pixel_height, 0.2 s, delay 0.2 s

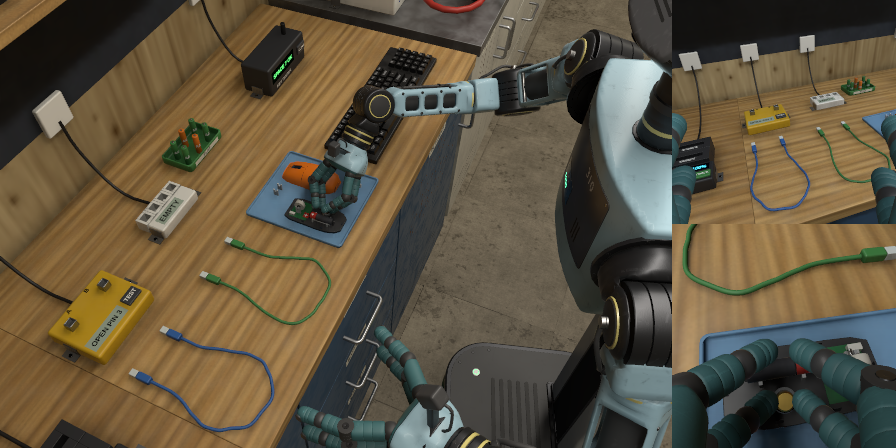R -54 919 776, -45 66 -60, -82 -4 58, 6, tips 19 -11 131, 19 11 131, -19 13 132, -19 -11 131. L -7 643 278, -76 18 63, 65 9 76, 112, tips 19 66 131, 19 -66 131, -19 -66 131, -19 66 131. Base. Camera 960, -3 78 62, 100 4 0

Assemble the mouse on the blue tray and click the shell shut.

R324203047509495493501t500500500i500500500m500490496r500512495 L349383318500500500500 B500500500
